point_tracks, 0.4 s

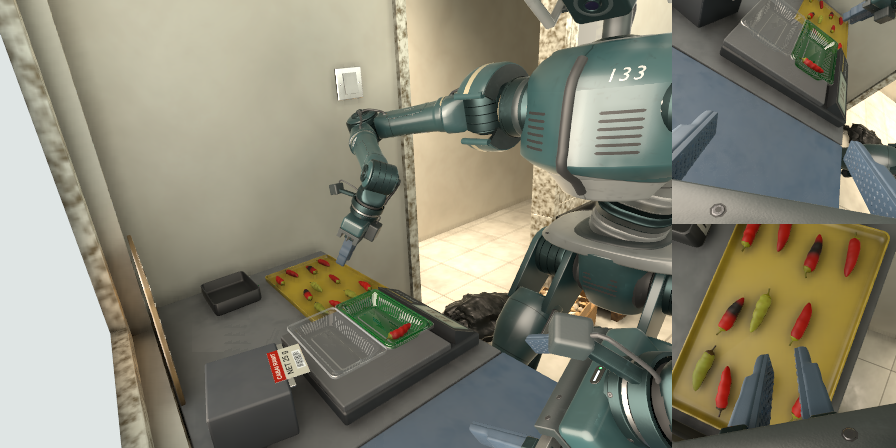R 19 75 869, -33 80 50, 42 -35 84, 20. L 184 167 396, -34 29 89, 68 -58 45, 110. Base. Camera 438, -12 -94 -32
0: (362.7, 212.6, 0.809)
1: (339.9, 259.8, 0.852)
2: (346.9, 252.3, 0.886)
10: (634.9, 399.1, 0.289)
11: (541.6, 339.8, 0.425)
12: (481.8, 437.4, 0.367)
base: (0.000, 0.000, 0.000)

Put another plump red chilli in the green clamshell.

0: (343.9, 210.6, 0.887)
1: (326.1, 250.3, 0.948)
2: (337.3, 244.6, 0.974)
10: (634.9, 399.2, 0.289)
11: (541.6, 340.0, 0.425)
12: (481.9, 437.6, 0.367)
